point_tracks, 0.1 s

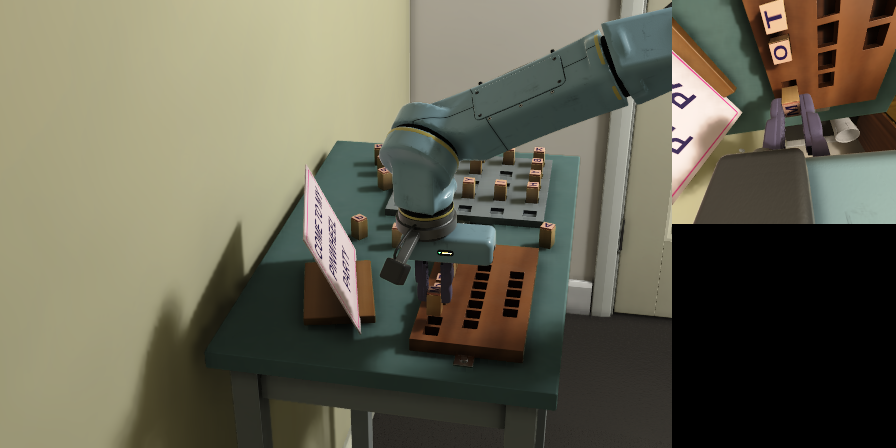R 111 79 1209, 7 85 52, 97 7 -24, 16. Camera 1516, -4 -88 -47
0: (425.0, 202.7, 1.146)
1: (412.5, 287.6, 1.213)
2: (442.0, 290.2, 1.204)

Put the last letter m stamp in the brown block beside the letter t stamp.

0: (424.7, 211.2, 1.152)
1: (416.3, 295.7, 1.217)
2: (437.9, 297.6, 1.211)
